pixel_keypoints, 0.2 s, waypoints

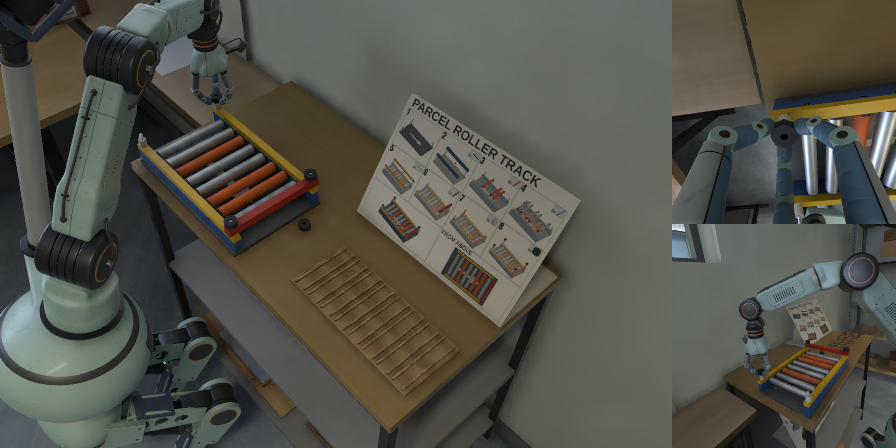R -303 -319 1636, 0 66 75, 5 75 -66, 22, tips 0 -20 147, 18 10 146, -15 9 146. Base. Camera 1108, 0 -66 -75

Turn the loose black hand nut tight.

R372248500380304497379314503t500516493i483487490m516488489 B500500500
